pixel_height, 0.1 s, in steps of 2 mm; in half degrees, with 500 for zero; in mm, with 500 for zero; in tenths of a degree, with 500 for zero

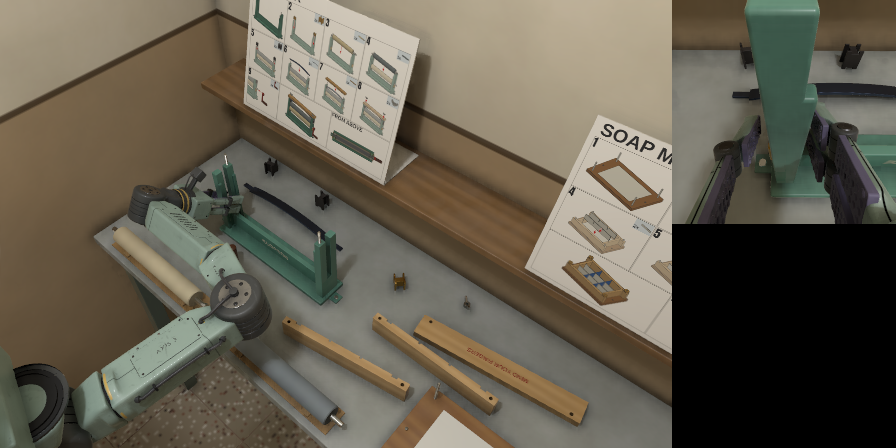R -287 1013 980, 54 57 61, 75 0 -66, 42. Base. Camera 1911, -1 75 66, 100 2 0

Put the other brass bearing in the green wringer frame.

R220202452500500500508
